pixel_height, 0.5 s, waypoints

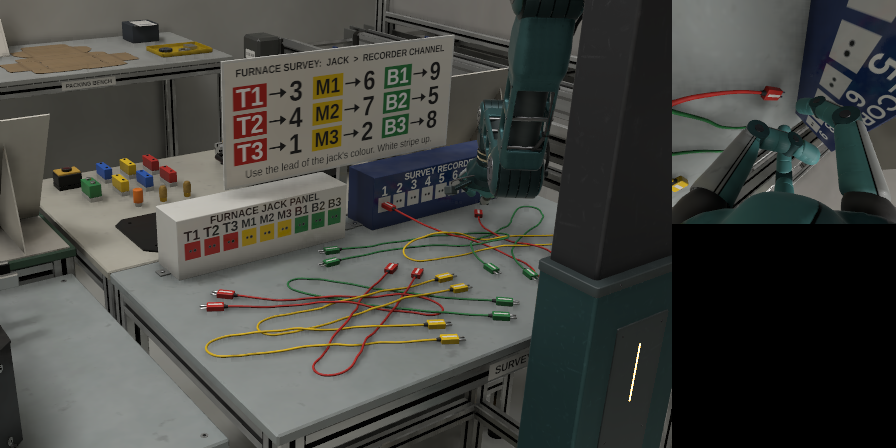R 341 681 1801, 6 72 69, 6 -69 72, 37, tips 0 30 106, 22 13 152, -22 13 152. Base. Camera 730, 1 39 92, 100 -3 0

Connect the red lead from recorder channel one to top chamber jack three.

R477216004500503500501t500500500i499500500m500500500 B500500500
